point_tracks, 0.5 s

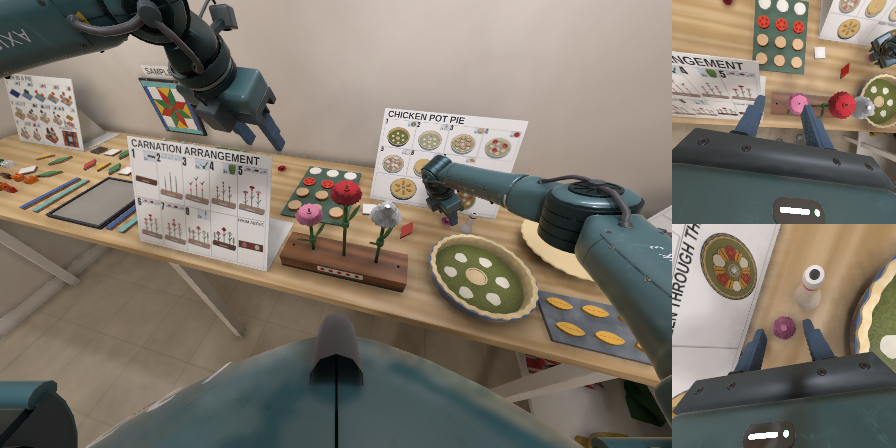R 355 -27 719, 48 51 71, 27 69 -67, 51. L -126 -147 392, 19 27 94, 92 27 -27, 51. Base. Head 0 46. Camera 534, 0 -70 -72
0: (441.2, 191.3, 0.634)
1: (440.3, 207.2, 0.743)
2: (453.8, 222.1, 0.695)
10: (213.6, 77.5, 0.279)
11: (279.6, 141.9, 0.383)
12: (245.1, 134.7, 0.402)
base: (0.000, 0.000, 0.000)
head: (0.001, 0.801)

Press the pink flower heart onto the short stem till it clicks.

0: (442.2, 195.9, 0.648)
1: (441.1, 210.7, 0.758)
2: (454.4, 225.6, 0.710)
10: (213.2, 77.3, 0.279)
11: (279.3, 141.7, 0.383)
12: (244.9, 134.6, 0.402)
